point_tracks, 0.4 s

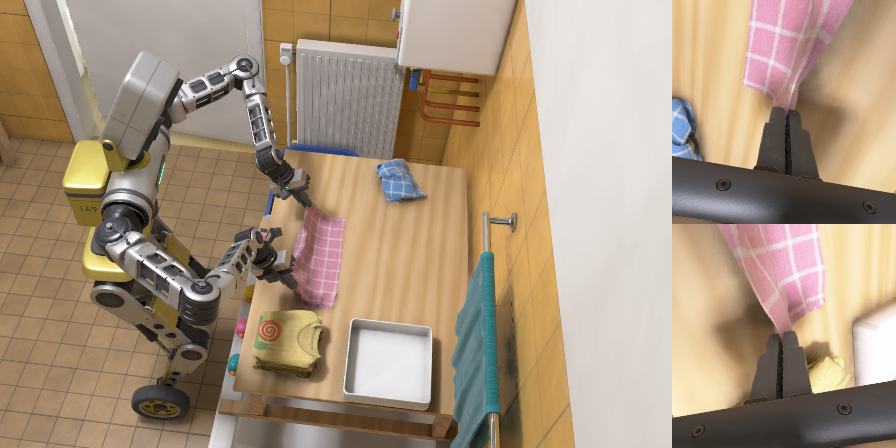R -122 167 1886, 49 58 64, 86 -24 -45, 2. L -89 -64 2070, 49 59 64, -86 24 44, 2. Base. Camera 2484, 4 -62 -78
0: (266.9, 259.2, 1.808)
1: (287.8, 283.7, 1.891)
2: (294.4, 282.1, 1.881)
10: (284.7, 177.3, 1.993)
11: (302.8, 203.1, 2.075)
12: (308.9, 201.2, 2.065)
base: (0.000, 0.000, 0.000)

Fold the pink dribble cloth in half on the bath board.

0: (256.5, 263.8, 1.830)
1: (278.2, 287.7, 1.911)
2: (284.0, 286.3, 1.902)
10: (275.1, 182.3, 2.015)
11: (293.9, 207.5, 2.096)
12: (299.4, 205.9, 2.087)
